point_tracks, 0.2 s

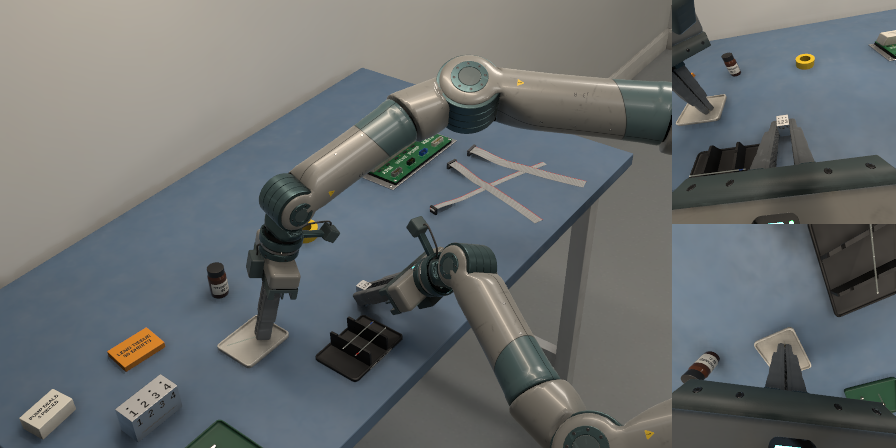R -123 180 1465, -19 83 53, 25 56 -79, 1. L 54 122 1521, -56 22 80, 64 -49 59, 20. Camera 1030, -6 -80 -60
0: (273.2, 272.9, 1.401)
1: (261.1, 325.3, 1.473)
2: (263.5, 333.6, 1.457)
10: (409.0, 281.2, 1.425)
11: (372.9, 286.6, 1.533)
12: (358.7, 298.7, 1.510)

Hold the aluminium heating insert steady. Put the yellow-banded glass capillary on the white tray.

0: (273.0, 272.6, 1.401)
1: (260.3, 322.5, 1.478)
2: (264.0, 335.8, 1.452)
10: (409.0, 281.5, 1.426)
11: (372.2, 287.3, 1.532)
12: (359.5, 298.2, 1.511)
